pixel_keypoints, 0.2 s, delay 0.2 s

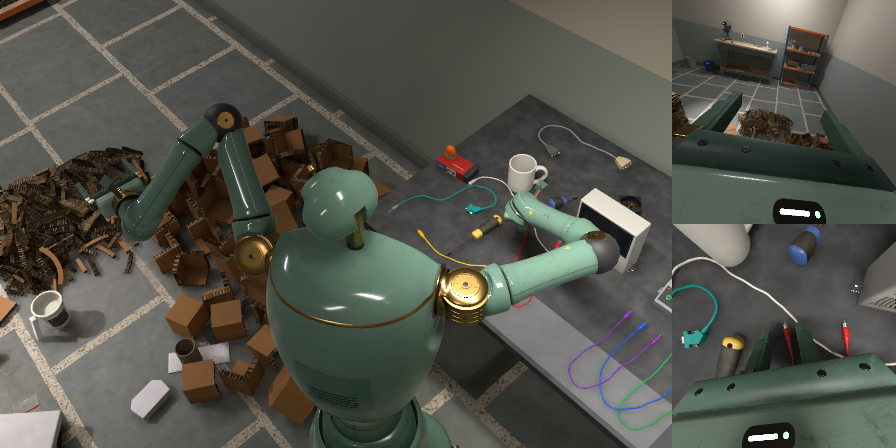R 549 -6 1958, 32 16 93, 90 27 -35, 32. L -560 -115 1653, -61 -52 60, 79 -51 35, 110. Base. Camera 2421, -11 -63 -77

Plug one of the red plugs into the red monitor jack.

R687494511683502510696507513 L289464500 B500500500
